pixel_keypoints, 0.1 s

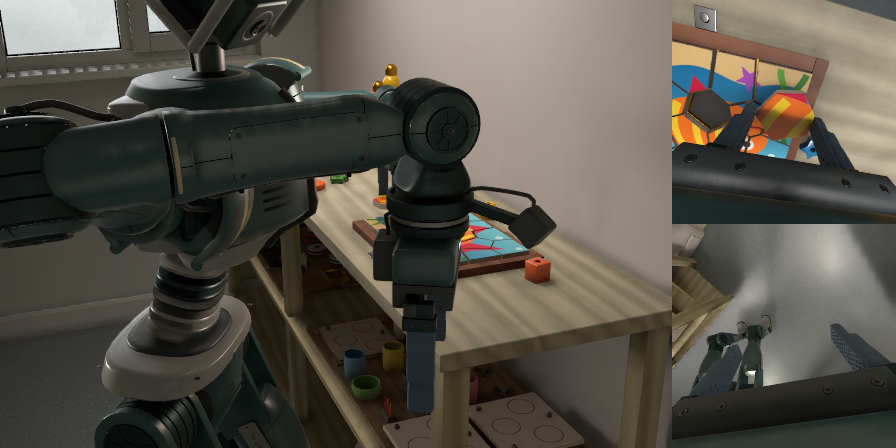R 80 117 675, 3 94 33, -21 33 -92, 110. L 118 -62 1709, 3 94 34, -30 -32 90, 69. Base. Camera 597, -3 -94 -33

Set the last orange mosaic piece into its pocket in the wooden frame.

R592505500 L572384472563458471582473475
